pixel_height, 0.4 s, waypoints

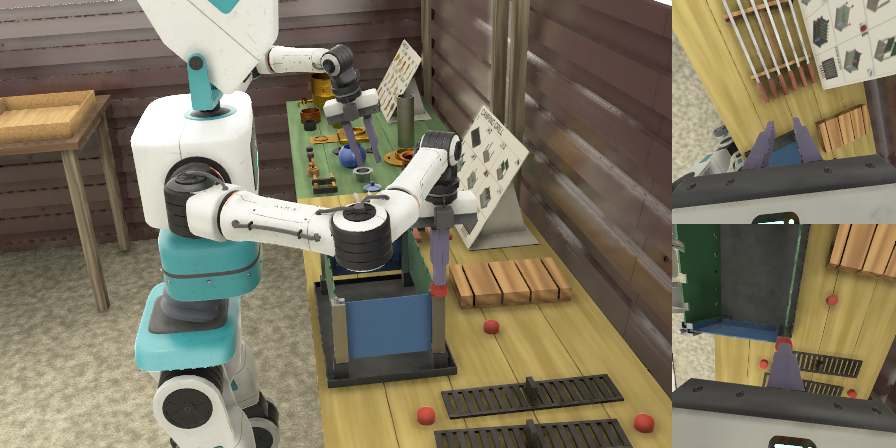R 157 709 1245, 0 100 -1, 100 1 9, 0. L 43 646 1743, 24 97 2, 96 -24 -12, 34. Base. Camera 920, -2 43 90, 100 6 0

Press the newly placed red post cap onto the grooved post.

R438281200501500500501 L368158275500500500500 B500500500
